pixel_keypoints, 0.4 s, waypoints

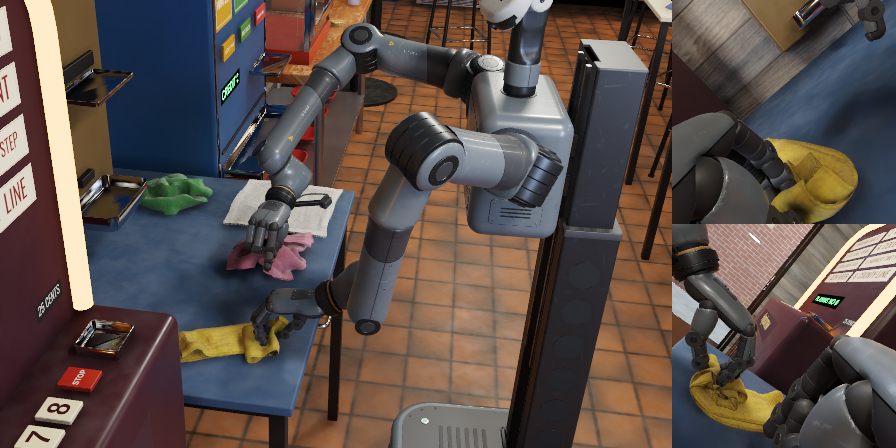R -143 80 1636, -20 98 -4, -24 -9 -97, 0, tips 24 43 81, 23 47 124, 6 44 75, -13 40 67. L -119 207 1527, -41 78 47, 90 42 7, 8, tips 17 -35 122, 25 -60 124, 6 -61 124, -13 -57 121. Base. Camera 1705, 3 -88 -48

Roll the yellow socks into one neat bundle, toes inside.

R441471500t500500499i500499500m500500500r500500500 L461593500445669500429658500t500502501i500501500m500500500r500502499 B500500500
